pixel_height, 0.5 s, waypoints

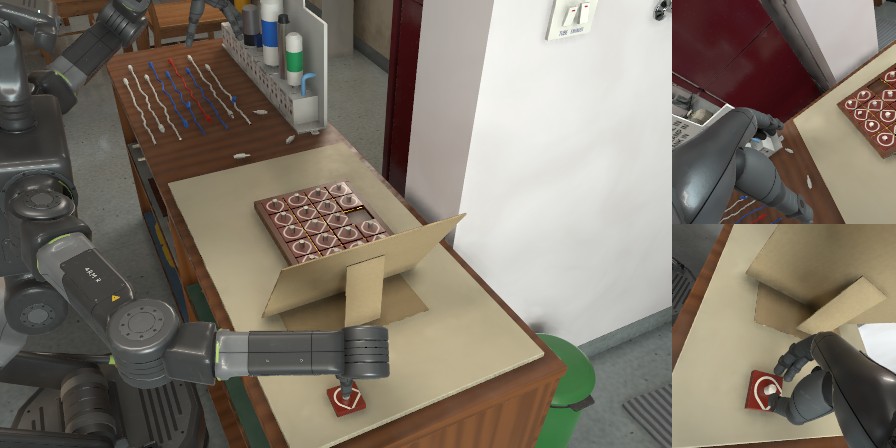R 24 856 663, 0 100 -1, -7 1 100, 23, tips 15 28 124, 24 65 125, 6 65 125, -10 40 66, -22 39 60. L -271 512 1347, 0 100 0, -91 0 -41, 96, tips 15 12 123, 21 -106 124, 4 -106 125, -13 -107 122, -28 -104 102. Base. Camera 926, 1 61 79, 100 -1 0

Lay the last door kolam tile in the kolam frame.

R345389042500500500488t500508500i500493500m500493500r500500501l501500500 L213037414500500500500 B500500500
